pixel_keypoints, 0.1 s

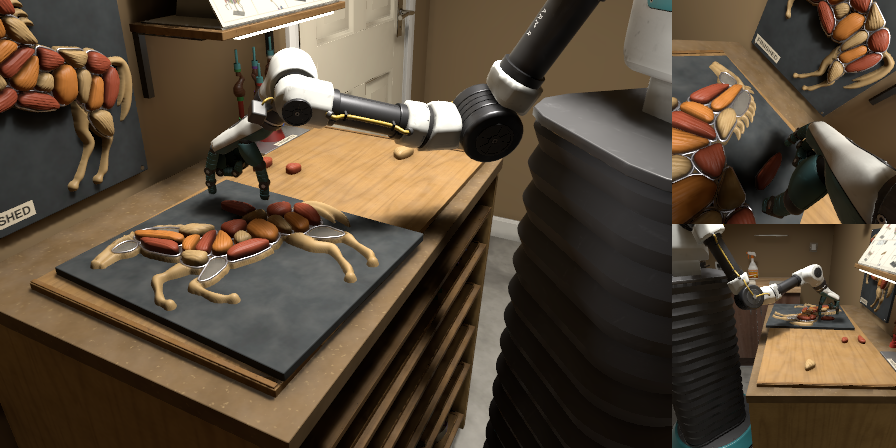R -169 -59 966, 1 88 47, -96 -12 24, 56, tips 15 -2 124, 15 95 126, 6 43 74, -10 40 66, -22 39 60. Base. Camera 471, -1 -88 -47

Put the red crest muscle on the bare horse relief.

R395349501420453499384445503t500500500i500500499m500500500r500500500l500500500 B500500500
